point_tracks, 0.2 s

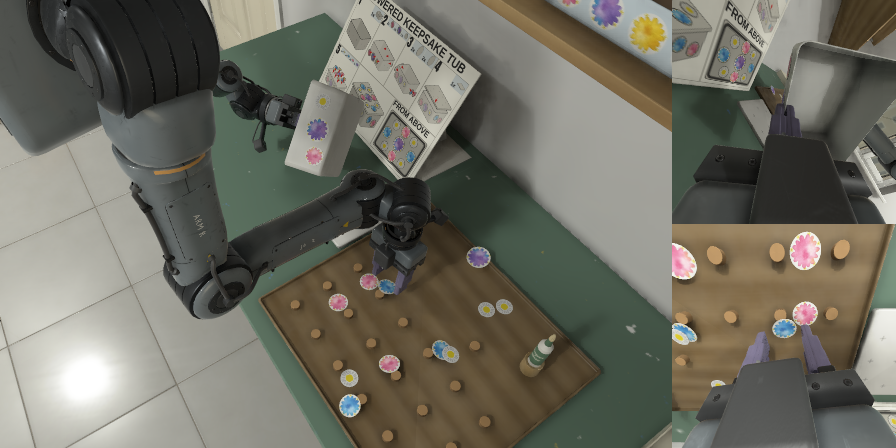R 105 104 1011, -7 65 75, -68 -59 45, 48. L -29 -212 1161, 86 38 -34, -39 5 -92, 2. Base. Camera 923, -1 -59 -81
0: (399.2, 237.2, 0.921)
1: (401.7, 287.4, 0.996)
2: (376.6, 265.4, 1.026)
10: (277.8, 111.9, 1.202)
11: (319.9, 127.7, 1.151)
12: (323.9, 128.8, 1.171)
base: (0.000, 0.000, 0.000)

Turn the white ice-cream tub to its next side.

0: (398.1, 243.8, 0.937)
1: (400.2, 293.1, 1.012)
2: (375.2, 271.3, 1.041)
10: (275.9, 116.5, 1.203)
11: (318.4, 131.2, 1.152)
12: (321.8, 133.5, 1.171)
